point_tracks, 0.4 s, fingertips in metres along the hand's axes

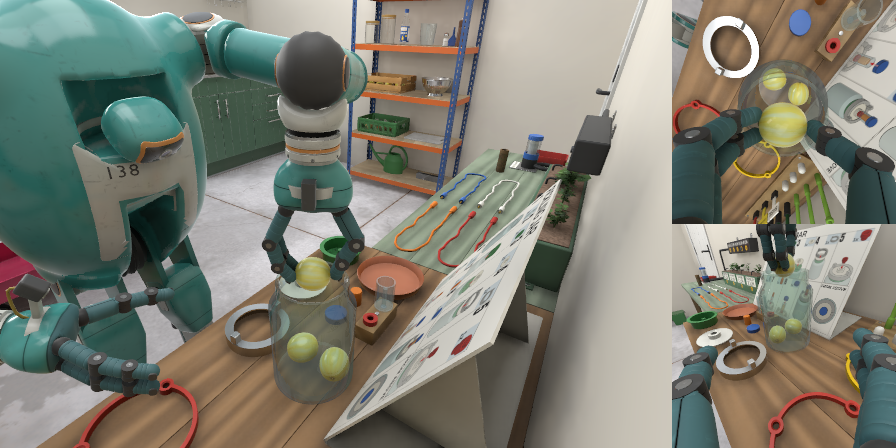R -227 135 456, 94 5 33, 27 46 -85, 126, tips 0 -75 146, 12 74 147, -12 74 147. L -29 57 469, -2 88 47, 100 6 -6, 40, tips 0 29 145, 12 -29 146, -12 -28 147. Base. Camera 1221, 2 -88 -47
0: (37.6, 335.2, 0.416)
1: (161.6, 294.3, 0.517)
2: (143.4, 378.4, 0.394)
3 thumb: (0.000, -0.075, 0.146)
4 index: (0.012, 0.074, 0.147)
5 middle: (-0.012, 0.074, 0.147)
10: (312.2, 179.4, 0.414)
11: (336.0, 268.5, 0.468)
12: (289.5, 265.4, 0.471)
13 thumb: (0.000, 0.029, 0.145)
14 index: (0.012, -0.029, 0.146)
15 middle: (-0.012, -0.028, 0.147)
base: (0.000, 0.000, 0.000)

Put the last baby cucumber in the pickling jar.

0: (37.5, 335.0, 0.416)
1: (161.5, 294.1, 0.517)
2: (143.3, 378.2, 0.394)
10: (312.2, 188.4, 0.419)
11: (339.1, 275.7, 0.472)
12: (286.7, 272.2, 0.477)
13 thumb: (0.000, 0.033, 0.146)
14 index: (0.012, -0.033, 0.146)
15 middle: (-0.012, -0.033, 0.147)
